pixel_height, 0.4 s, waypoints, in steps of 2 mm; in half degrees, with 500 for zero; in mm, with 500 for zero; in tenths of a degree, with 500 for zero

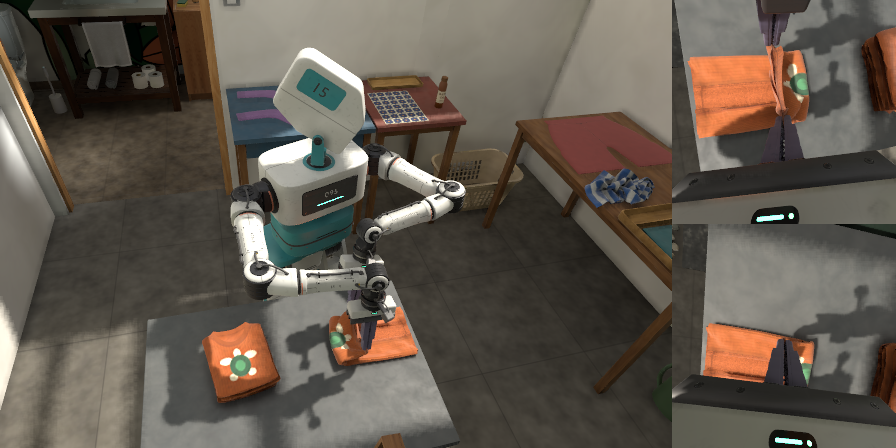R 155 1172 733, -1 99 -16, -97 -5 -24, 3. L 118 1173 883, -13 94 -32, -95 -21 -23, 3. Base. Camera 2069, 4 68 73, 100 -6 0

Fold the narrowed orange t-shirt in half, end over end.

R376342448498500500497 L361300447498500504497 B500500500
